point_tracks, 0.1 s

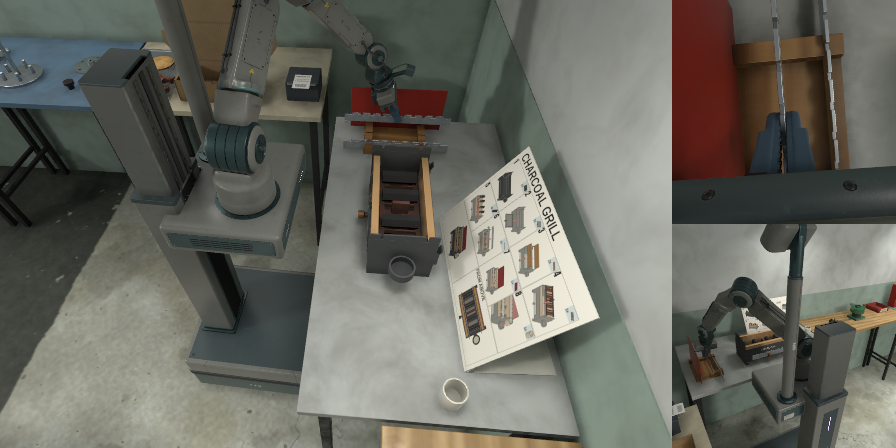R 192 -333 1257, 43 58 69, -8 79 -61, 4. Base. Camera 857, 0 -64 -77
0: (383.2, 84.9, 1.174)
1: (396.5, 113.9, 1.264)
2: (396.5, 118.7, 1.250)
base: (0.000, 0.000, 0.000)

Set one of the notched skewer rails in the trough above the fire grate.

0: (386.0, 67.7, 1.119)
1: (400.0, 100.3, 1.206)
2: (399.6, 104.4, 1.194)
